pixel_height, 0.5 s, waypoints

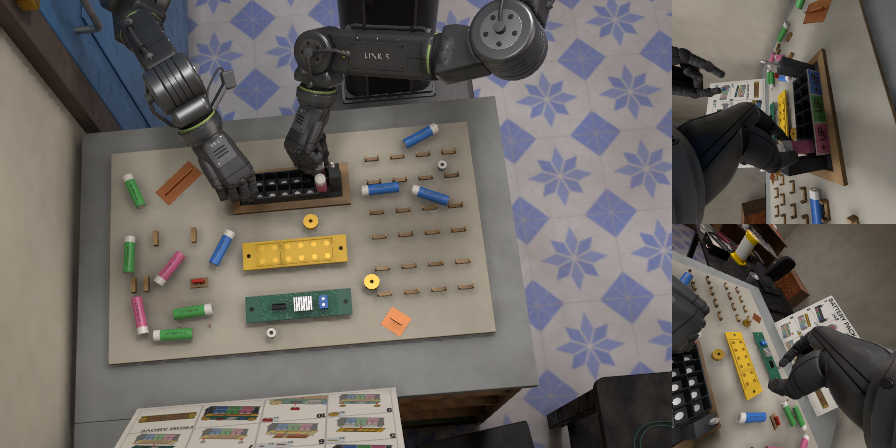R -209 1187 463, 2 98 -18, 63 -15 -76, 11, tips 13 22 105, 12 56 105, 6 37 62, -8 34 56, -18 33 50. L -101 1285 541, 35 85 -40, 73 2 69, 5, tips 14 -27 104, 13 -52 105, 5 -38 53, -9 -36 47, -18 -35 43. Base. Camera 1364, -5 95 32, 100 6 0

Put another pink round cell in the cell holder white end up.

R242188177500500500501t500500500i500500500m500500500r500500499l500500500 L318166072500500500495t502481493i503518493m500500500r500500500l500500500 B500500500
